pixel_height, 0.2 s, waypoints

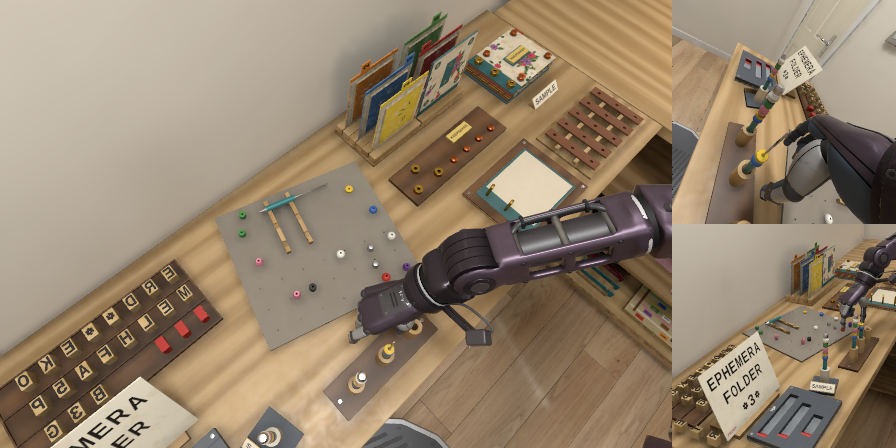R 80 640 128, -1 100 -10, -98 -3 -21, 39, tips 13 5 105, 13 76 105, 6 37 62, -8 34 55, -18 32 50. Camera 737, 3 90 43, 100 -3 0

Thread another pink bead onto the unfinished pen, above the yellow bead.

R330301087493530499483t500509500i500490500m500500500r500500499l500500500
